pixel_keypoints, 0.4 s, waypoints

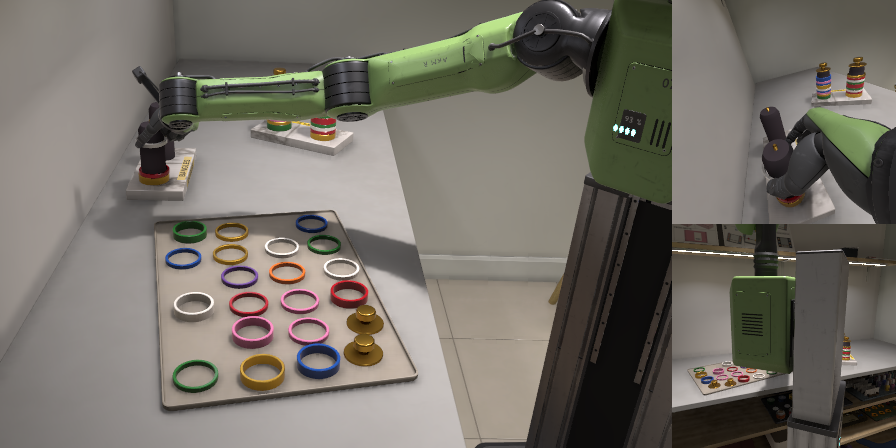R -353 -170 1424, -67 45 59, 44 -40 80, 37, tips 15 11 125, 15 82 125, 6 44 71, -10 40 63. Base. Camera 1450, 5 -88 -47

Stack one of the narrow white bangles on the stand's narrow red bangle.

R355351520313408517327394514t500502500i500498500m500500500r500500500 B500500500
